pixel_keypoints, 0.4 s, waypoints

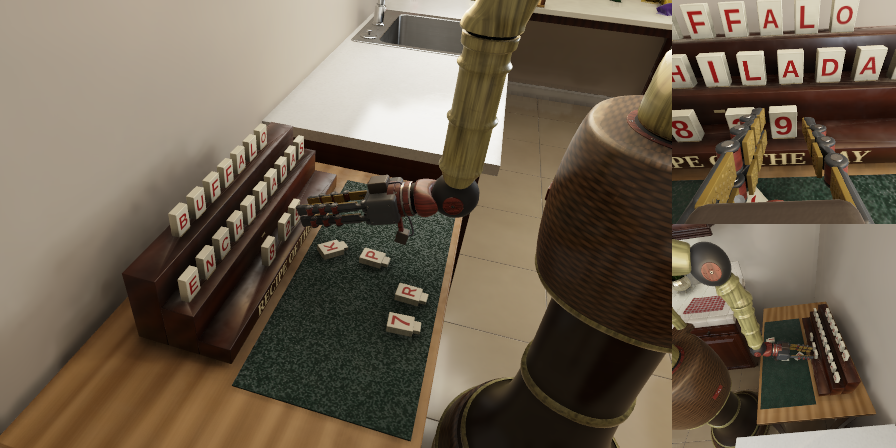R -44 -32 990, -92 7 39, 29 -56 78, 41. Camera 645, 5 -80 -60

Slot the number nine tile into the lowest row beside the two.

R561438450499472459508447461
